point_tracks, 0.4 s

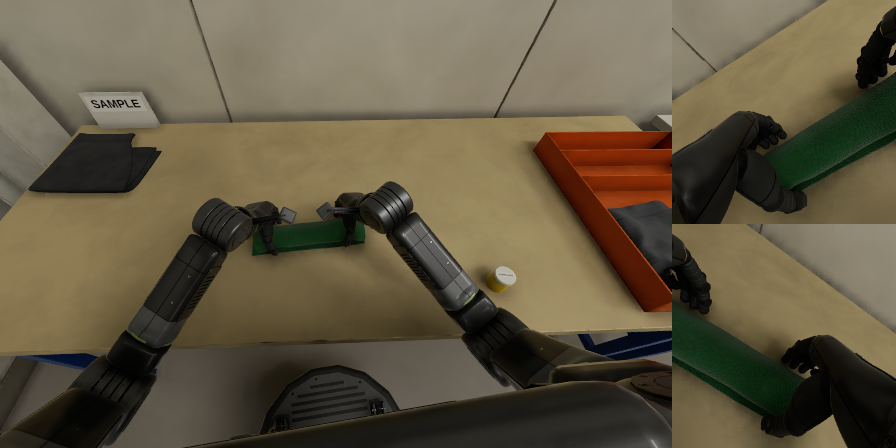R 17 8 682, -18 61 77, -19 -79 58, 75, tips 15 2 124, 21 92 126, 4 92 125, -13 92 122, -27 90 109. L -148 27 667, 16 57 80, 9 80 -59, 75, tips 15 -2 124, 21 -92 125, 4 -92 125, -12 -92 122, -28 -94 108. Base. Head -8 52. Camera 587, 0 -59 -81
0: (353.0, 192.7, 0.589)
1: (346.0, 242.0, 0.655)
2: (338.1, 211.4, 0.709)
3: (0.015, 0.002, 0.124)
4: (0.021, 0.092, 0.126)
5: (0.004, 0.092, 0.125)
6: (-0.013, 0.092, 0.122)
7: (-0.027, 0.090, 0.109)
10: (254.7, 202.9, 0.571)
11: (273.3, 250.8, 0.639)
12: (275.0, 218.4, 0.695)
13: (0.015, -0.002, 0.124)
14: (0.021, -0.092, 0.125)
15: (0.004, -0.092, 0.125)
16: (-0.012, -0.092, 0.122)
17: (-0.028, -0.094, 0.108)
base: (0.000, 0.000, 0.000)
head: (-0.140, 0.909)

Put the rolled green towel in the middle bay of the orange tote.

0: (353.0, 194.5, 0.594)
1: (346.0, 243.2, 0.659)
2: (338.2, 212.7, 0.714)
4: (0.021, 0.091, 0.125)
7: (-0.028, 0.093, 0.108)
10: (255.2, 204.7, 0.576)
11: (273.6, 252.1, 0.644)
12: (275.3, 219.8, 0.700)
16: (-0.013, -0.092, 0.122)
17: (-0.028, -0.093, 0.108)
